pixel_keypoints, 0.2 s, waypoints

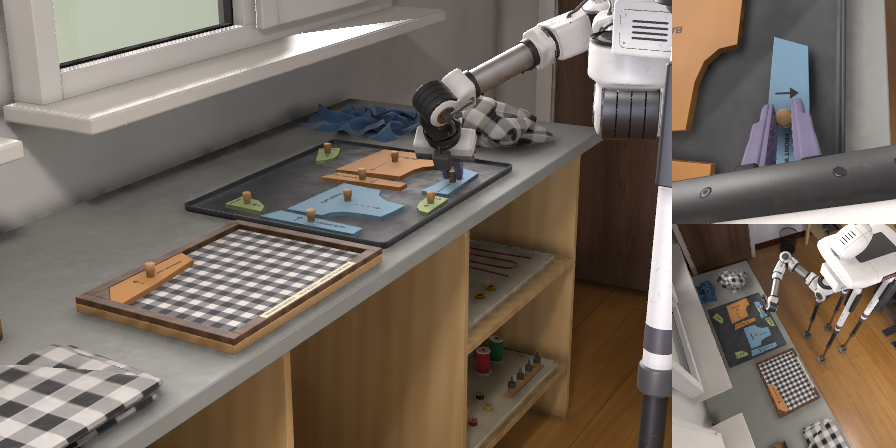R 228 -101 2181, 23 51 83, 95 8 -31, 14. Base. Camera 670, -3 -94 -33

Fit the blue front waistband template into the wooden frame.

R605348495609401494620402496 B500500500
